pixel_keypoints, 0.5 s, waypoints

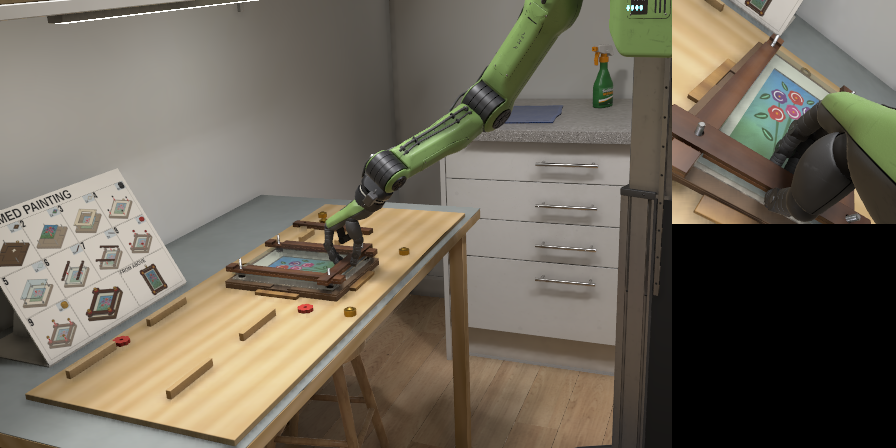R 20 76 1705, 8 95 29, -88 -7 46, 19, tips 15 28 125, 24 62 125, 7 62 125, -11 44 55. Base. Camera 648, -7 -95 -30

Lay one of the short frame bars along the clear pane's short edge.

R504474499513554501503552497t503516496i499492497m500493497r500500500 B500500500
